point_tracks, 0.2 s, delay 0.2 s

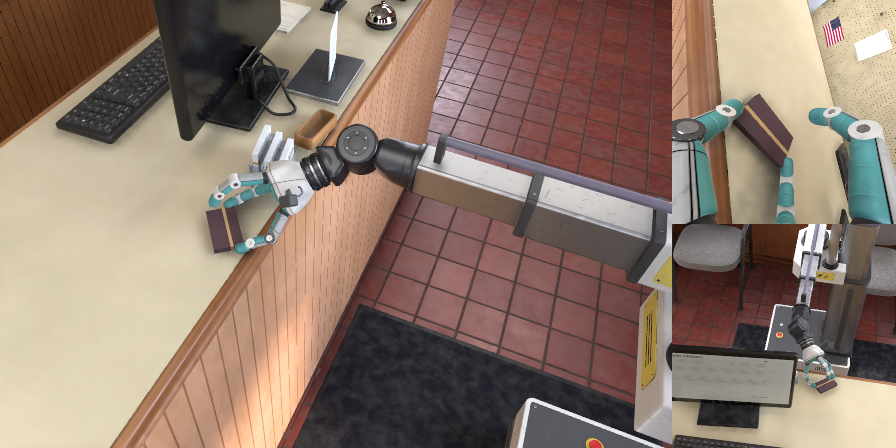R -181 -15 949, -90 44 9, -41 -89 18, 86, tips 0 -59 147, 34 20 146, -44 30 147. Camera 733, 5 -68 -73
0: (291.1, 182.8, 0.938)
1: (240.1, 242.3, 0.940)
2: (216.3, 186.6, 0.959)
3: (0.000, -0.059, 0.147)
4: (0.034, 0.020, 0.146)
5: (-0.044, 0.030, 0.147)

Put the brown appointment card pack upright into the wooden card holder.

0: (291.3, 181.5, 0.936)
1: (238.3, 236.6, 0.939)
2: (218.1, 189.3, 0.955)
3: (0.000, -0.051, 0.146)
4: (0.036, 0.021, 0.146)
5: (-0.040, 0.019, 0.146)
